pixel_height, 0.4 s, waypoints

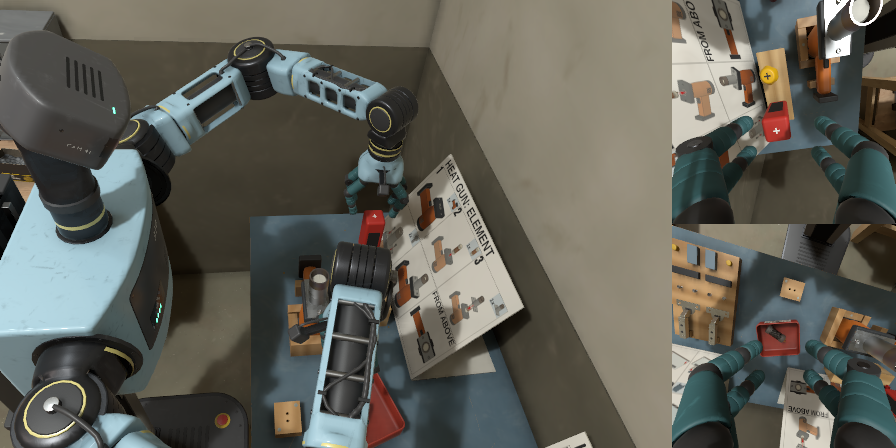R 74 686 353, 1 100 0, -38 0 93, 43, tips 19 -30 131, 19 30 131, -19 30 131, -19 -30 131. L 134 668 677, 0 100 1, -100 0 5, 62, tips 19 39 131, 19 -39 130, -19 -39 131, -19 39 131. Base. Camera 946, 6 73 68, 100 -9 0

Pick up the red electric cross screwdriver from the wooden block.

R343355259500500500501t500500500i500500500m500500500r500500500 L376205255500480500501t500500500i500500500m500500500r500500500 B500500500
